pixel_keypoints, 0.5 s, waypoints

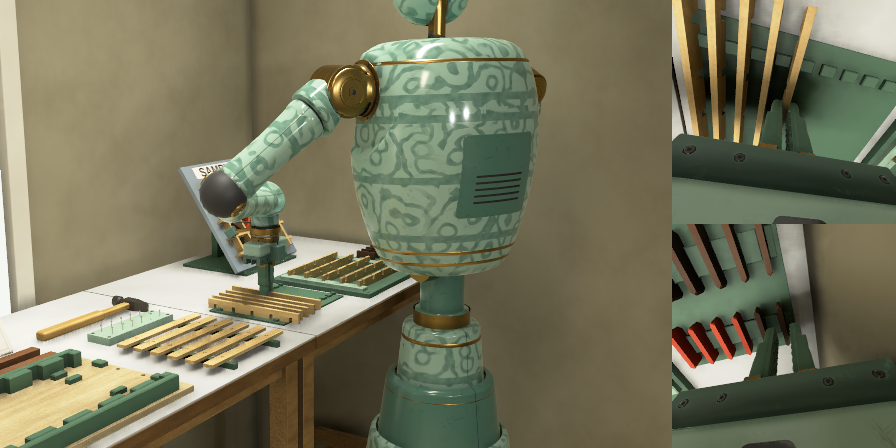R 227 39 2472, 4 96 27, 49 -26 83, 16. L -160 154 1996, 0 98 19, 50 -17 85, 6. Base. Camera 569, 0 -98 -20

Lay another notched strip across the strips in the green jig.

R578458500 L445488521447561520442564523 B500500500
